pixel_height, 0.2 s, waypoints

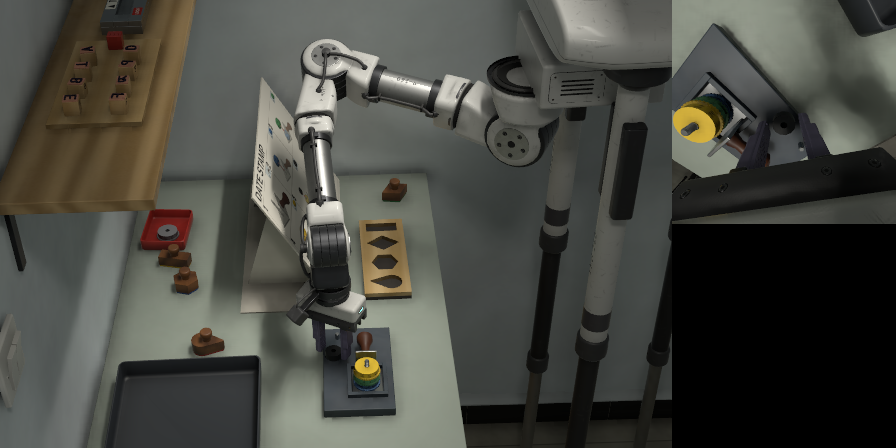R -41 1312 1385, 1 100 -1, -89 1 46, 38. Base. Camera 1351, -2 60 80, 100 3 0

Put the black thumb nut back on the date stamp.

R332348034500500500500
